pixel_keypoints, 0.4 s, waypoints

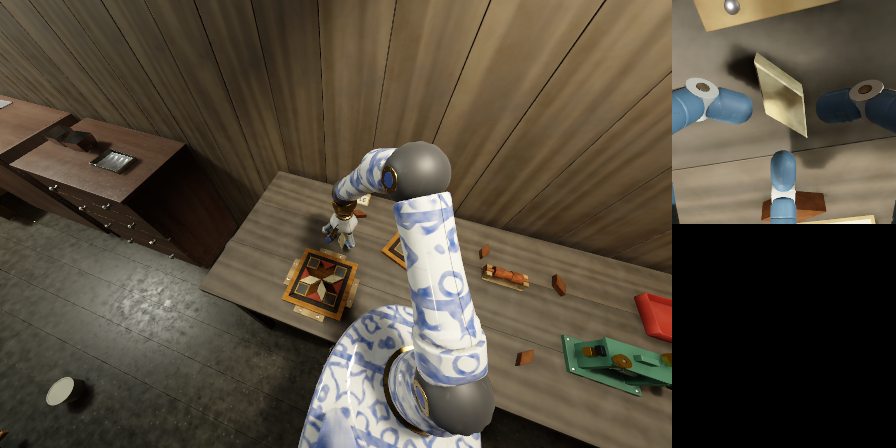R 26 48 873, 0 55 84, -47 -74 48, 44, tips 0 -30 132, 26 15 133, -26 15 132. Base. Camera 1583, 0 -56 -83

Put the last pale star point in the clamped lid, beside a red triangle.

R507496515509531516503514510t500500500i500500500m500500500 B500500500
